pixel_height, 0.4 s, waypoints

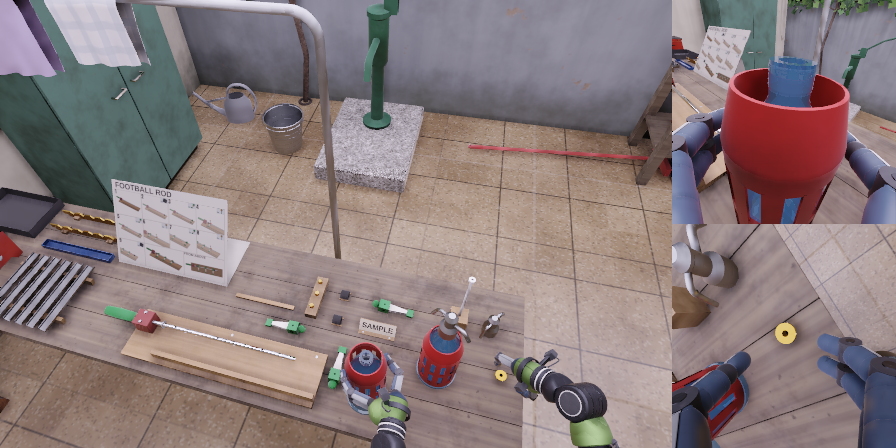R 392 1136 431, -7 93 37, 68 31 -67, 63, tips 0 -40 145, 12 39 147, -12 39 147. L 18 1027 414, -39 17 91, 92 0 39, 94, tips 0 56 145, 12 -56 146, -12 -56 146. Base. Camera 1217, -4 76 65, 100 5 0

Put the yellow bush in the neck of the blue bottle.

R510374081500500500501i500500499m500500499 L366374150500500500485t500463496i500531499m500531499 B500500500
